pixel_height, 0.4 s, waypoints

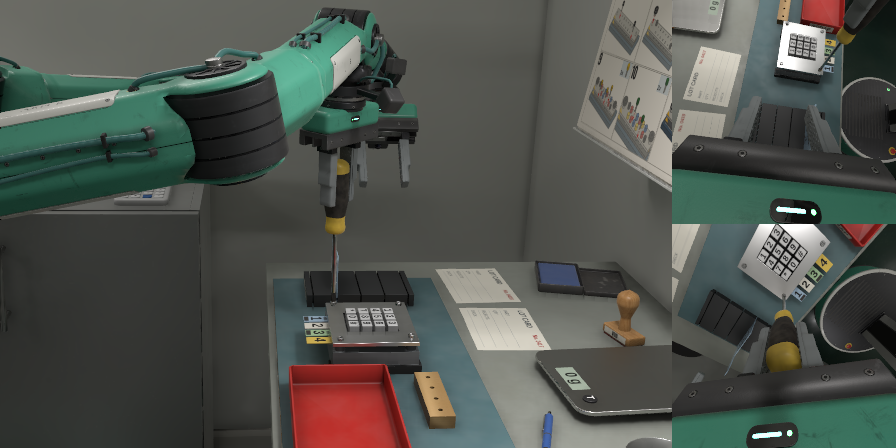R 11 344 1187, -2 100 1, -62 -1 -79, 29. L 83 362 1343, 6 72 -70, -100 0 -8, 52. Base. Camera 559, 1 31 95, 100 -3 0

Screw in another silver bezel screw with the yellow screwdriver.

R336188222500451500490 L383177197 B500500500
